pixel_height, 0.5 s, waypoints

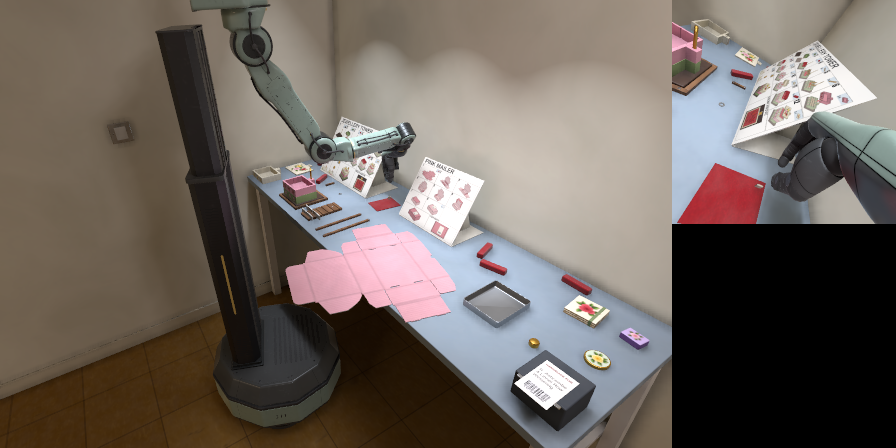R 200 712 1611, 0 100 0, -20 0 98, 3, tips 20 40 149, 21 72 151, 7 53 90, -14 48 80. Base. Camera 824, -2 50 86, 100 5 0

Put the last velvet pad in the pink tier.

R388194024500499500499t500500500i500500500m500500500r500501500 B500500500
